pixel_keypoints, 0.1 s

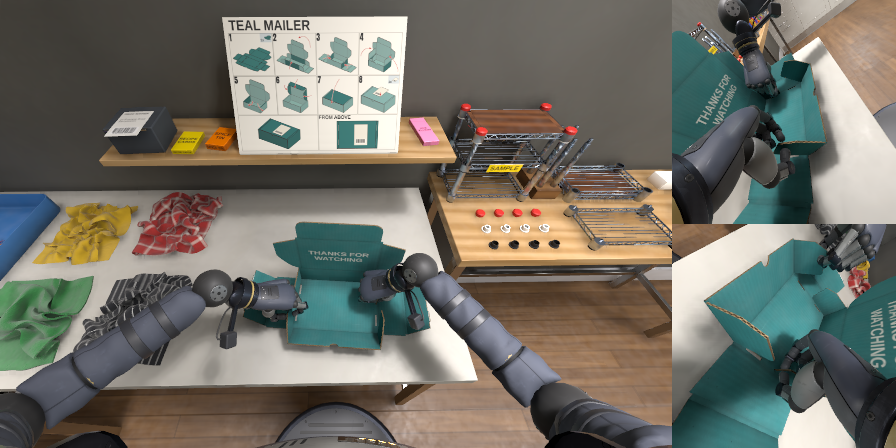R 111 213 754, 18 48 86, -98 8 16, 0, tips 16 36 107, 20 51 106, 7 45 59, -10 43 55, -22 42 50. L -116 231 681, 12 63 77, -96 27 -7, 4, tips 18 -33 106, 18 -61 108, 6 -44 74, -10 -40 66, -21 -39 59. Base. Head 0 50. Camera 736, 0 -64 -77

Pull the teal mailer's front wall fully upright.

R537595510544613506534614508t503514492i502491494m499499504r500500501l500500500 L440605503451636503457633502t500499500i500502500m500500501r500500501l500500501 B500500500 E499499
